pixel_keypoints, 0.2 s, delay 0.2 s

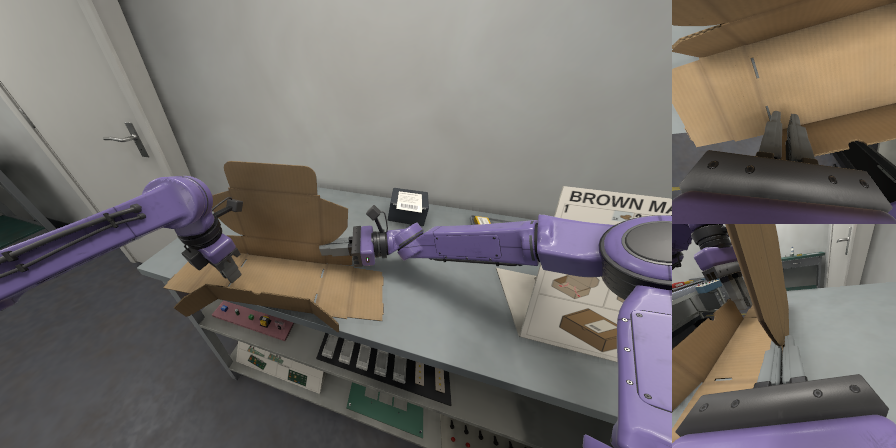R -27 61 572, -97 9 21, 10 -64 76, 6. L -238 111 508, 6 71 70, 83 35 -43, 12. Base. Camera 455, 0 -80 -60

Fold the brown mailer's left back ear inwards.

R535531507488541512489534502 L352488481387547497367549467 B500500500
